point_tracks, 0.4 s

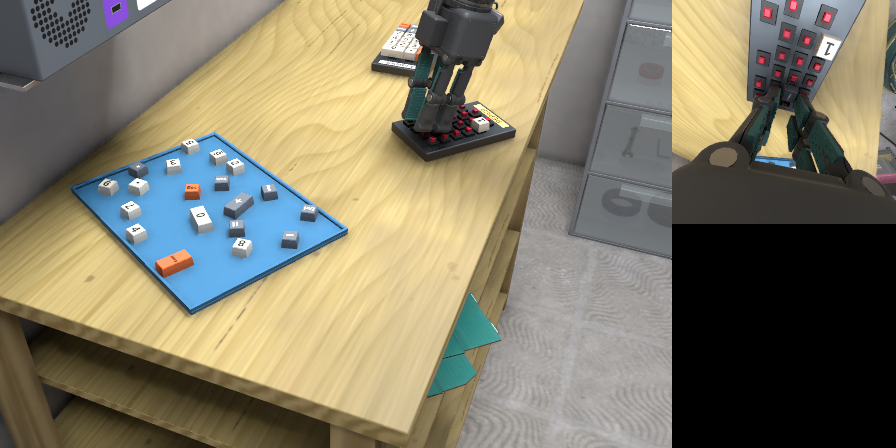R 122 -147 992, -25 83 50, 43 55 -71, 21. Camera 539, 1 -79 -61
0: (457.6, 24.3, 0.932)
1: (419.9, 104.9, 1.007)
2: (436.0, 119.0, 0.977)

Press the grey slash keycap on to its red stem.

0: (455.7, 18.6, 0.926)
1: (417.9, 100.2, 1.000)
2: (434.1, 114.3, 0.971)
